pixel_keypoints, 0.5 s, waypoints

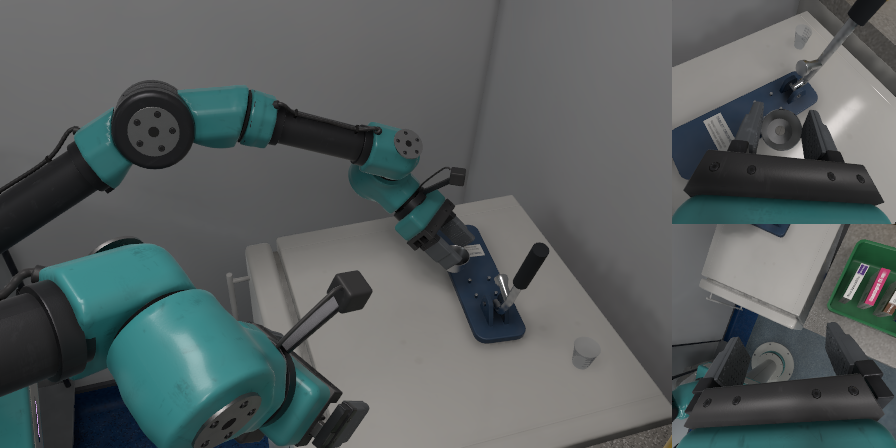R -27 146 586, 34 25 90, 75 51 -43, 94. L 204 43 1094, 71 70 5, -51 57 -65, 48. Camera 871, 1 -74 -67

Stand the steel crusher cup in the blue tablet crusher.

R408731500 L570449518612537520625505516
